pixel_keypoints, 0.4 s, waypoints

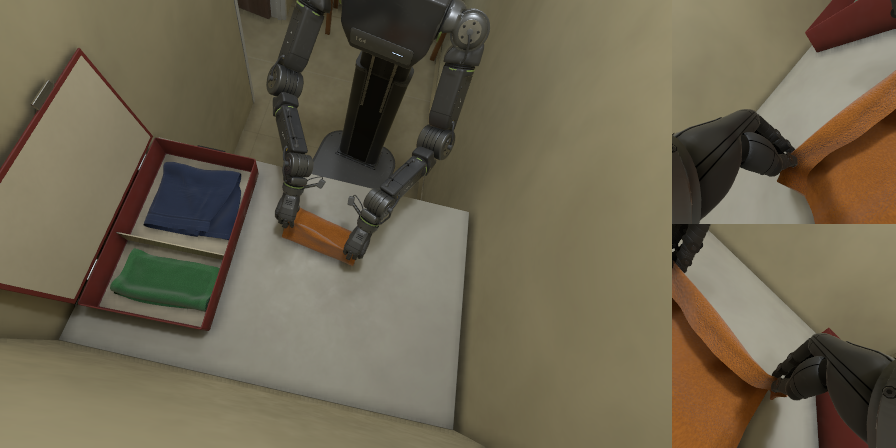R -145 -3 1077, -14 48 87, -24 83 -50, 0, tips 13 32 105, 19 44 106, 2 43 106, -11 38 102, -23 40 92. L 38 88 1062, -17 46 87, 46 -75 48, 0, tips 14 -33 105, 18 -45 106, 3 -44 106, -11 -38 102, -23 -40 91. Base. Camera 1097, 10 -35 -93

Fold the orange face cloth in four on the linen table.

R459462519460481523458489525t505538477i496476487m503487493r500500500l500500500 L520510518515525522513532524t504464478i497524487m501511493 B500500500
